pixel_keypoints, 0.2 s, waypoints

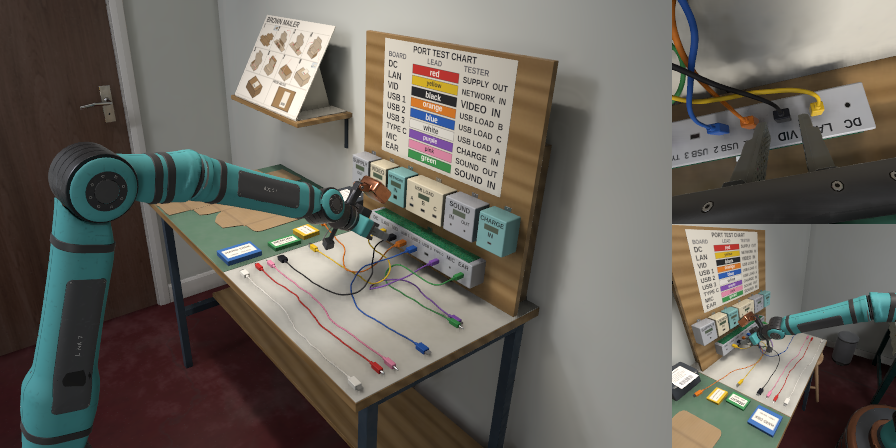R 116 25 1509, 66 31 69, -59 -35 73, 31. Base. Camera 781, -1 -90 -44

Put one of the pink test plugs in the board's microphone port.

R502487480535514487522504485
